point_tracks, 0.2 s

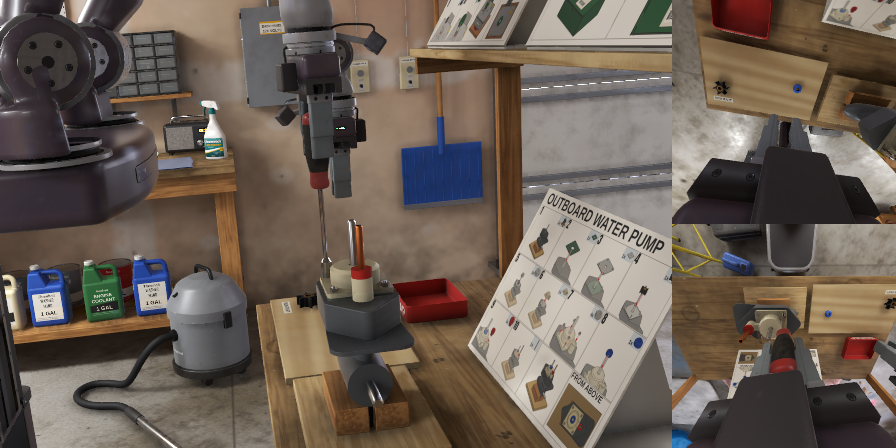R -24 -103 1058, 7 97 22, -32 -19 93, 30. L 9 -59 1328, 7 97 23, 14 22 -97, 19. Base. Camera 533, -7 -97 -23
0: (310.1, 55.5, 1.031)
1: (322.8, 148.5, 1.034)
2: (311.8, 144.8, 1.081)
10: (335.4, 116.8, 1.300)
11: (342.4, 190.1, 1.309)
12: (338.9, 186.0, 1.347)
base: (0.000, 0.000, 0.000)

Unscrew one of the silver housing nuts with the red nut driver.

0: (309.4, 55.4, 1.031)
1: (324.1, 149.0, 1.026)
2: (309.2, 144.0, 1.089)
10: (335.4, 116.8, 1.300)
11: (342.4, 190.1, 1.309)
12: (339.0, 186.0, 1.346)
